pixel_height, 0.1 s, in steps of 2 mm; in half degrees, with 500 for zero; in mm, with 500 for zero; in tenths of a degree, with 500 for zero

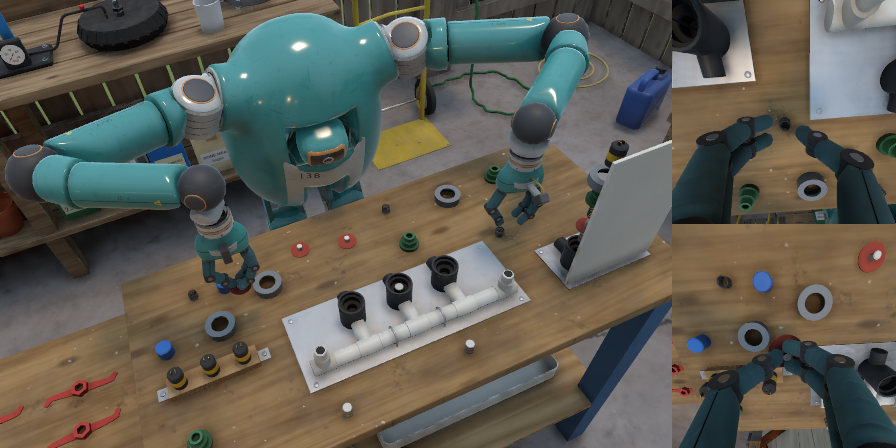R -251 759 572, 0 100 -1, 93 0 37, 0, tips 0 -9 145, 12 7 146, -12 7 146. L 288 801 729, -2 100 0, -97 -2 -25, 24, tips 0 21 146, 12 -20 146, -12 -20 147. Base. Camera 1725, -6 73 68, 100 9 0

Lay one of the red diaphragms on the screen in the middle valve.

R269276482500500500500t500507497i500495498m500493497 L511220451500500500500t500500500m500500500 B500500500
